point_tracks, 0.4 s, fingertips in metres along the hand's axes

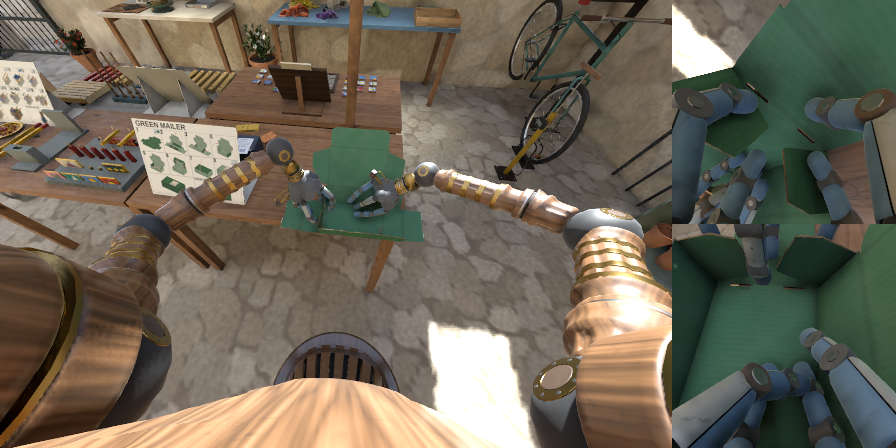R 82 -70 895, -77 33 54, 48 -25 84, 0, tips 0 23 160, 32 5 190, -1 29 189, -27 4 188. L -65 -58 884, 37 56 74, -92 11 37, 65, tips 0 42 179, 50 1 182, 0 -42 179, -51 1 181. Base. Camera 1541, 0 -56 -83
0: (382.2, 193.6, 0.830)
1: (354.6, 206.1, 0.887)
2: (356.6, 205.1, 0.904)
3 thumb: (0.000, 0.023, 0.160)
4 index: (0.032, 0.005, 0.190)
5 middle: (-0.001, 0.029, 0.189)
6 ring: (-0.027, 0.004, 0.188)
10: (304.3, 187.5, 0.795)
11: (309.2, 209.6, 0.900)
12: (328.4, 206.7, 0.868)
13 thumb: (0.000, 0.042, 0.179)
14 index: (0.050, 0.001, 0.182)
15 middle: (0.000, -0.042, 0.179)
16 ring: (-0.051, 0.001, 0.181)
base: (0.000, 0.000, 0.000)

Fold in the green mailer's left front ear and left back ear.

0: (381.4, 196.4, 0.843)
1: (354.1, 209.2, 0.897)
2: (357.0, 207.7, 0.921)
3 thumb: (0.000, 0.023, 0.159)
5 middle: (-0.015, 0.053, 0.192)
6 ring: (-0.065, 0.034, 0.188)
10: (311.7, 188.4, 0.794)
11: (317.0, 210.1, 0.897)
12: (334.2, 207.5, 0.869)
13 thumb: (0.000, 0.036, 0.177)
14 index: (0.035, 0.000, 0.176)
15 middle: (0.000, -0.034, 0.177)
16 ring: (-0.036, 0.000, 0.177)
